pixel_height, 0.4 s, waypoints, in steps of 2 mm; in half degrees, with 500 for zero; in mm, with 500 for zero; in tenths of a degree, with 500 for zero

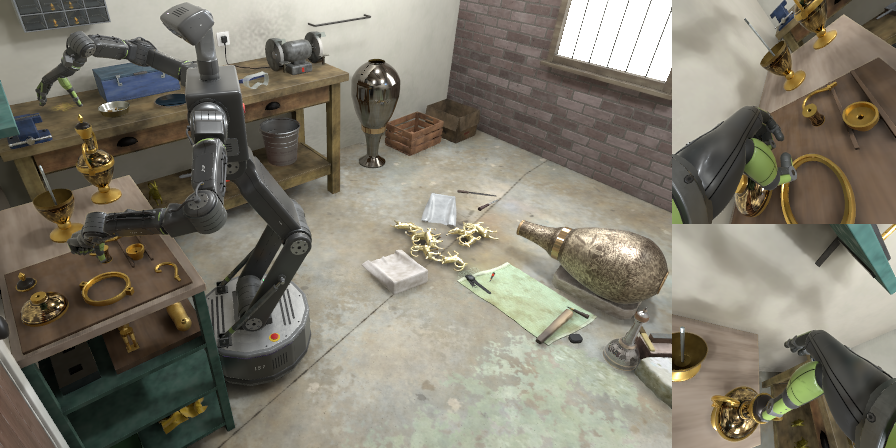R -950 578 1544, -9 100 -1, -99 -9 -14, 96, tips 15 -12 123, 21 106 124, 4 106 125, -13 107 122, -28 104 102. L -721 876 1075, -14 99 9, 78 17 -60, 11, tips 17 -28 105, 18 -63 107, 6 -43 73, -10 -40 65, -21 -39 59. Base. Camera 1785, 0 58 82, 100 0 0

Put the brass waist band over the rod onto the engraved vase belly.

R060102604t500500500i500500500r500500500 L110288427490503485503t500501500i500496501m500500502r500500501l500500501 B500500500
